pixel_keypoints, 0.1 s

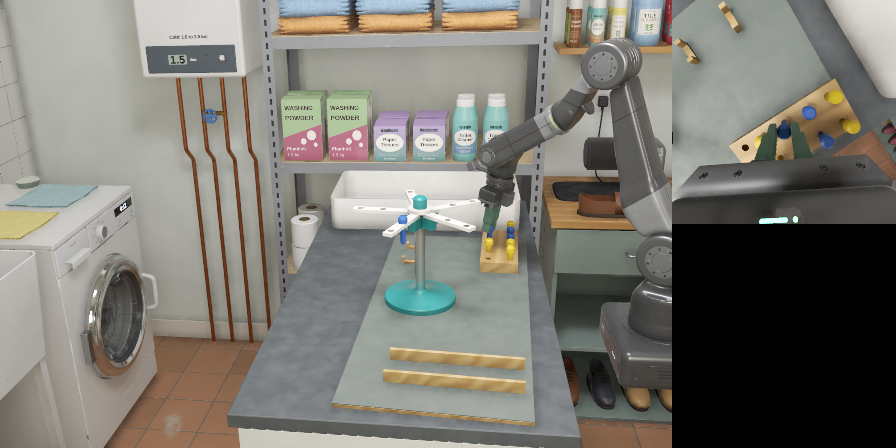R 410 5 1977, -10 88 46, 65 -30 70, 19. Base. Camera 819, -4 -93 -36

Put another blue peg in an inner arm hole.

R659421491648484494652481488 B500500500
